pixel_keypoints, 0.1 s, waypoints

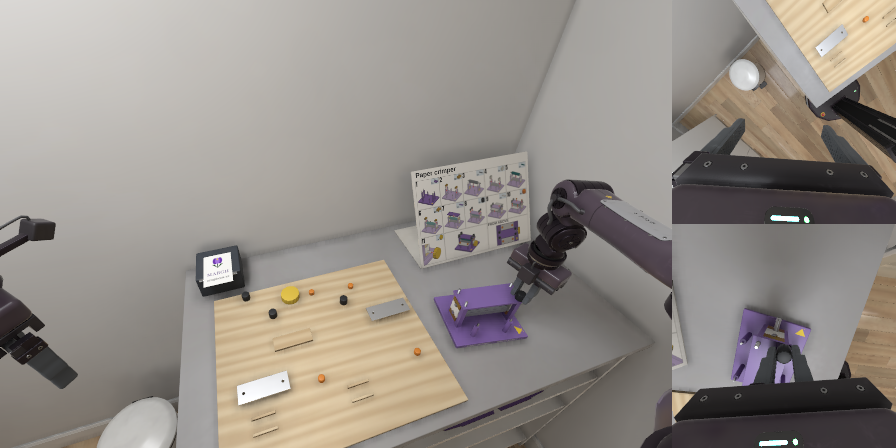R 452 171 768, 0 77 64, 51 55 -66, 21. L -385 168 405, 0 77 64, 89 29 -35, 110. Base. Camera 739, 0 -77 -64

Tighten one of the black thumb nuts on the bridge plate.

R704552500675594503692614497 L137607500231728500173663499 B500500500
